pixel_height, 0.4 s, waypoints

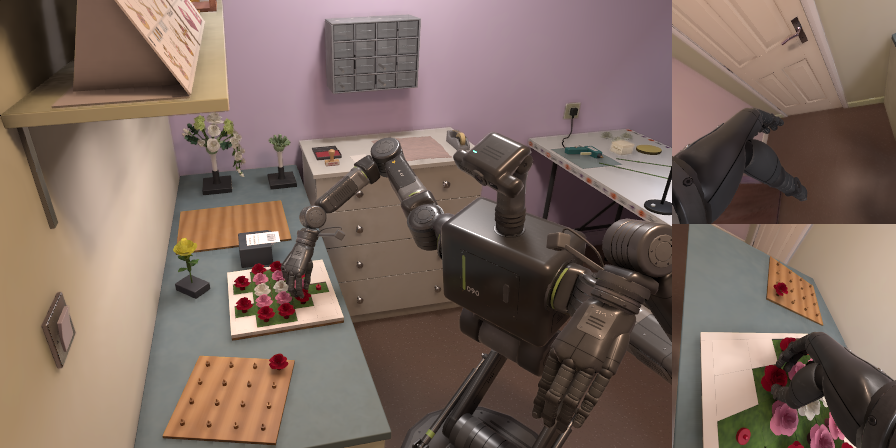R -124 908 1266, 0 100 0, -47 0 -88, 25, tips 14 24 124, 23 64 125, 7 65 125, -10 41 61, -21 39 56. L 303 553 522, 0 100 0, 74 0 67, 96, tips 15 12 123, 21 -106 124, 4 -106 125, -13 -107 122, -28 -104 102. Base. Camera 973, -1 48 88, 100 3 0

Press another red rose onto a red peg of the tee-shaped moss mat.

R302290061500500499507t500497500i500505500m500505500r500500500l501500501 L563389420500500500500 B500500500
